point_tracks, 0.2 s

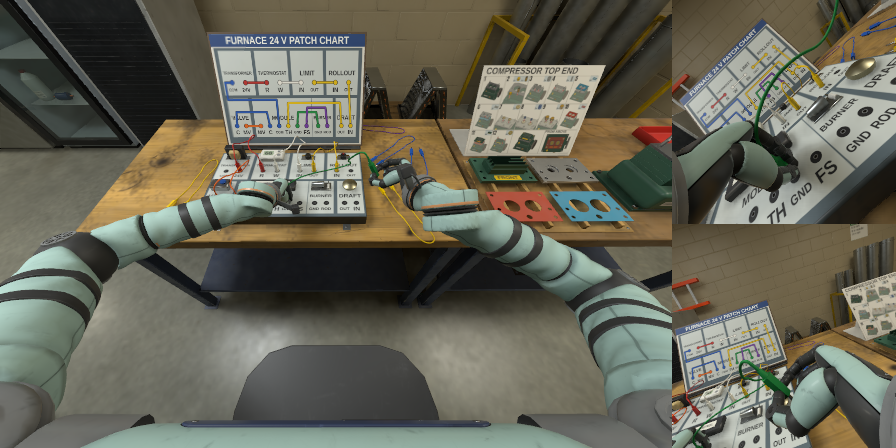R 81 -111 494, -77 -9 64, 50 -70 51, 3, tips 15 27 90, 16 47 92, 5 37 53. L -145 -74 685, 9 38 92, -1 92 -38, 0, tips 14 -35 103, 19 -42 104, 5 -51 106. Base. Head 0 49. Camera 572, 0 -59 -81
0: (427.5, 168.8, 0.418)
1: (369.3, 175.6, 0.488)
2: (373.7, 169.5, 0.500)
3: (0.015, 0.027, 0.090)
4: (0.016, 0.047, 0.092)
5: (0.005, 0.037, 0.053)
10: (273.9, 176.1, 0.574)
11: (287.1, 201.6, 0.681)
12: (287.7, 195.8, 0.688)
13: (0.014, -0.035, 0.103)
14: (0.019, -0.042, 0.104)
15: (0.005, -0.051, 0.106)
base: (0.000, 0.000, 0.000)
head: (0.000, 0.851)

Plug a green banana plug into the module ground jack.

0: (427.3, 168.6, 0.418)
1: (369.5, 175.0, 0.490)
2: (373.3, 169.7, 0.500)
3: (0.016, 0.034, 0.087)
4: (0.017, 0.041, 0.089)
10: (273.7, 175.9, 0.574)
11: (287.0, 201.5, 0.681)
12: (287.6, 195.7, 0.688)
13: (0.014, -0.043, 0.100)
14: (0.018, -0.041, 0.103)
15: (0.005, -0.043, 0.103)
head: (0.001, 0.849)
